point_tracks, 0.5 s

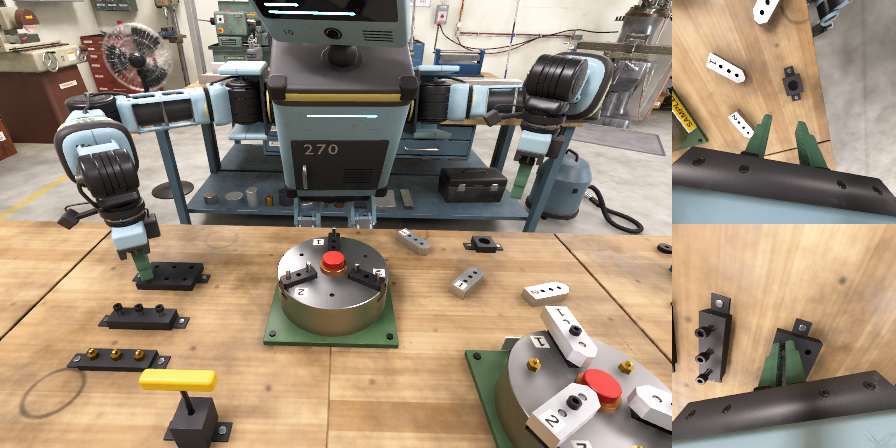R -371 92 670, -1 84 54, -48 -48 74, 7. L 369 -72 695, -2 84 54, 52 -45 73, 34. Base. Camera 480, 2 -84 -54
0: (125.5, 217.8, 0.606)
1: (145.2, 274.2, 0.661)
2: (144.2, 266.3, 0.680)
10: (537.5, 128.6, 0.631)
11: (519.2, 182.4, 0.715)
12: (515.7, 192.5, 0.676)
base: (0.000, 0.000, 0.000)

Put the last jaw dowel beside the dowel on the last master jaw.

0: (121.4, 201.6, 0.589)
1: (141.8, 259.9, 0.646)
2: (141.1, 254.1, 0.661)
10: (537.6, 128.6, 0.630)
11: (519.3, 182.4, 0.715)
12: (515.8, 192.5, 0.676)
